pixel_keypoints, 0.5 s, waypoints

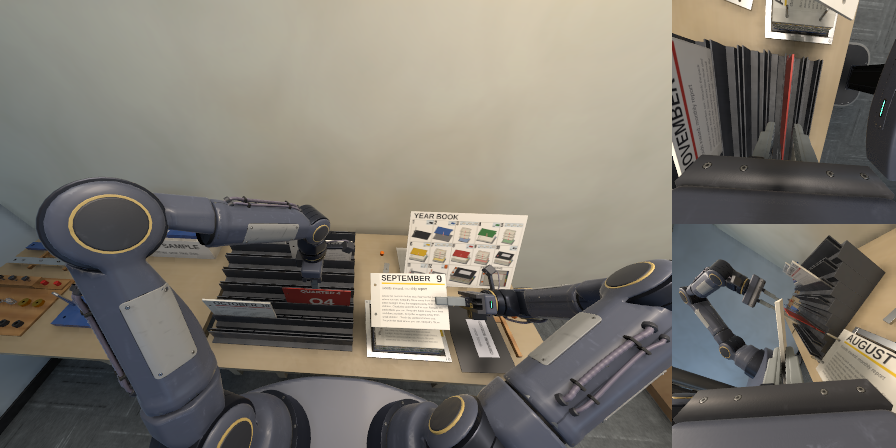R 288 214 625, -99 1 11, 11 21 97, 5. L -57 161 647, 0 72 70, -6 69 -72, 26. Base. Camera 1595, 0 -71 -70

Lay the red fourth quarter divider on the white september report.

R650622542607620554605623536 L477551527478598525480578524 B500500500
